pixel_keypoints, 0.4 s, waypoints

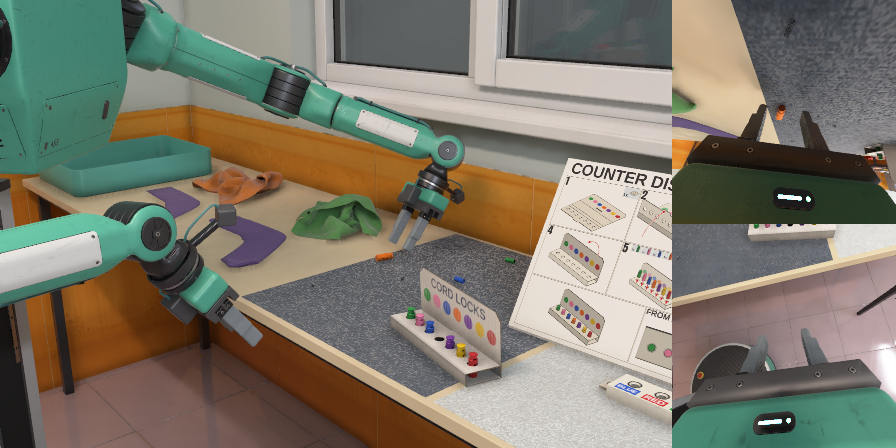R -129 140 1053, 52 63 58, 59 23 -77, 49. L 138 36 1641, -46 89 2, 44 25 -86, 50. Camera 552, -2 -96 -29

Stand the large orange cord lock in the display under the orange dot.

R348575500391641500416666500 L593450500574531501558517501
